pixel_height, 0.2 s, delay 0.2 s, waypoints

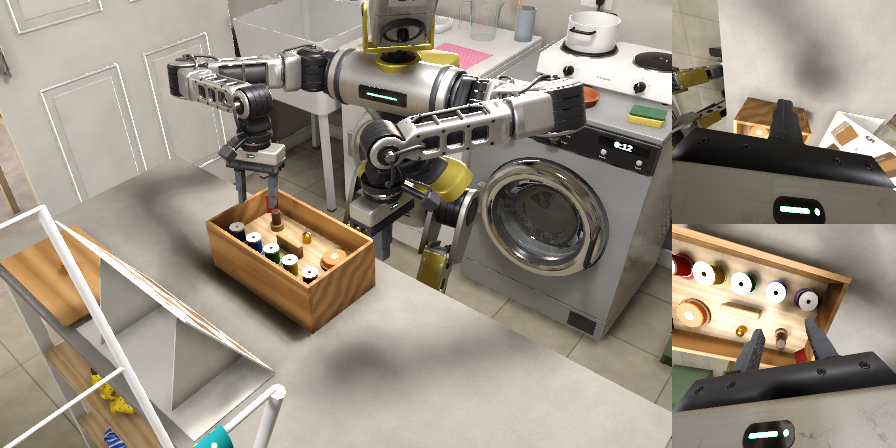R -196 683 1021, -7 99 -11, -96 -4 29, 57. L 50 650 793, 0 100 0, -69 0 -72, 0. Base. Camera 852, -3 59 80, 100 5 0

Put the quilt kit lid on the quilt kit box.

R238191170497510502500 B500500500
